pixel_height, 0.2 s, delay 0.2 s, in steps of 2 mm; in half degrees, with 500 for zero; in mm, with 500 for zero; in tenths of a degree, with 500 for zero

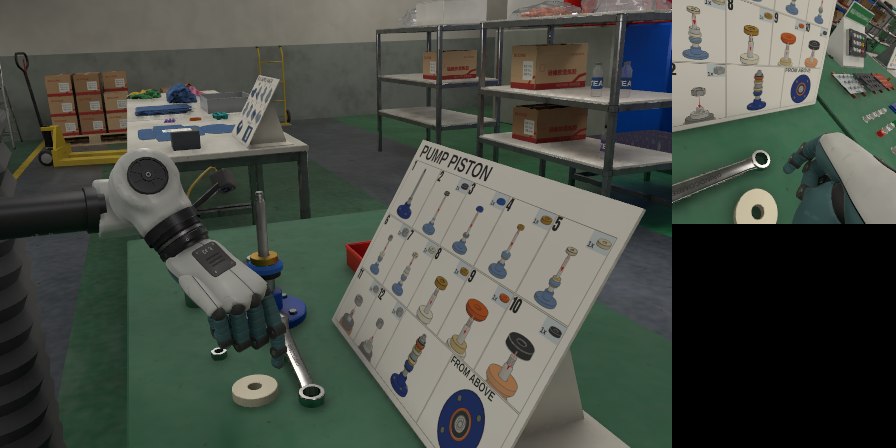R -113 343 653, 8 99 11, 81 0 -59, 46, tips 15 5 124, 15 88 126, 6 44 74, -10 40 66, -21 39 60. Base. Camera 1209, -1 29 96, 100 4 0

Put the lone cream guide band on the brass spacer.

R251364421500512500501t500500500i500500500m500500499r500500500l500500500 B500500500
